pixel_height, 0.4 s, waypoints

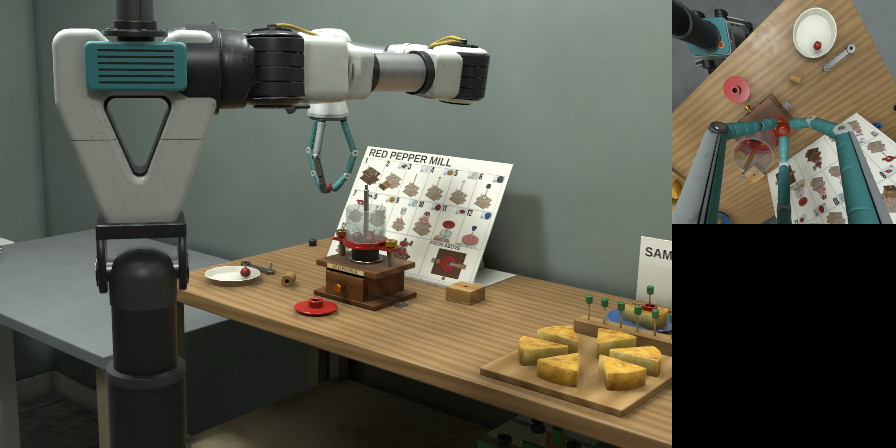R -15 340 1913, 0 100 0, 37 0 93, 19, tips 0 -17 198, 13 7 198, -13 8 198. Base. Camera 566, 0 21 98, 100 -1 0

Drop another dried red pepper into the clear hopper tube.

R360196211500522500485t500507498i489494496m510495496 B500500500
